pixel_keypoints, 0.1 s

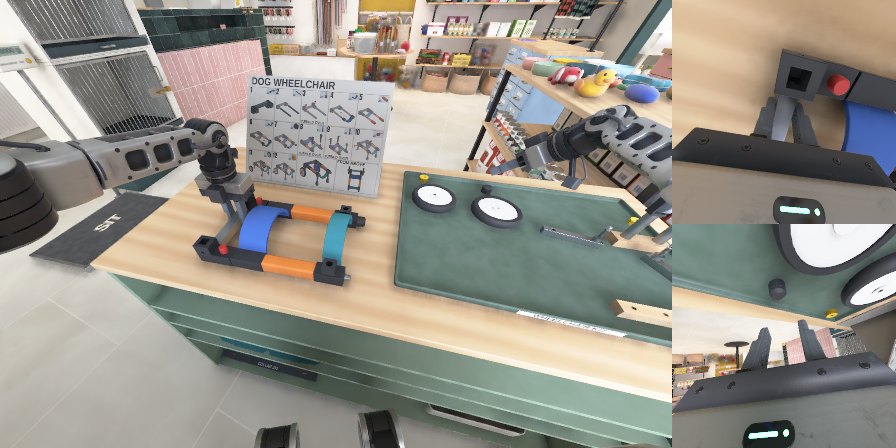R 450 -152 626, -33 14 93, -86 35 -36, 39. L -251 -19 591, 0 72 69, 98 15 -15, 23. Base. Head -7 43. Camera 408, 0 -73 -69

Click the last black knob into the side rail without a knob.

R714390510669414511654424505 L386427500406488503398487497 B500500500
